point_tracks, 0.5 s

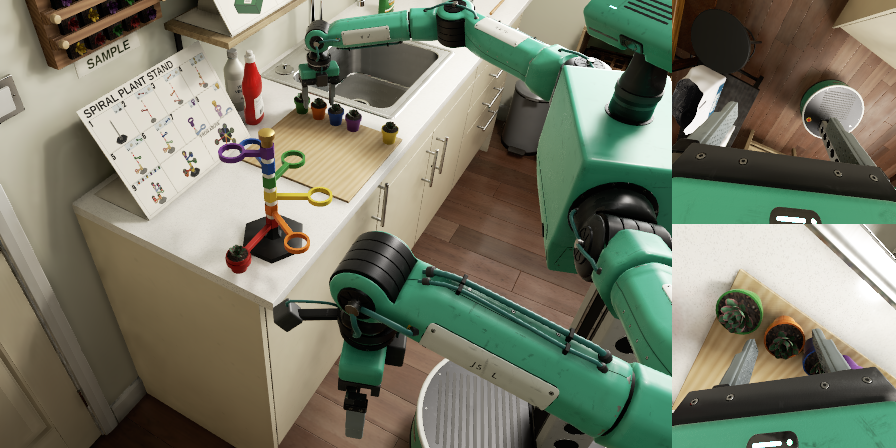R -52 -367 1721, -2 73 69, 96 -16 21, 68. L 33 204 723, -2 73 69, 18 -67 72, 110. Base. Camera 979, 3 -73 -69
0: (317.8, 64.6, 1.639)
1: (303.4, 102.9, 1.712)
2: (331.7, 99.4, 1.730)
10: (366.7, 327.2, 0.640)
11: (367.9, 341.8, 0.769)
12: (352.8, 432.3, 0.676)
base: (0.000, 0.000, 0.000)

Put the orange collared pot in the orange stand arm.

0: (317.7, 66.6, 1.643)
1: (303.3, 104.6, 1.716)
2: (331.6, 101.2, 1.734)
10: (367.0, 327.4, 0.640)
11: (368.1, 342.0, 0.769)
12: (353.0, 432.5, 0.676)
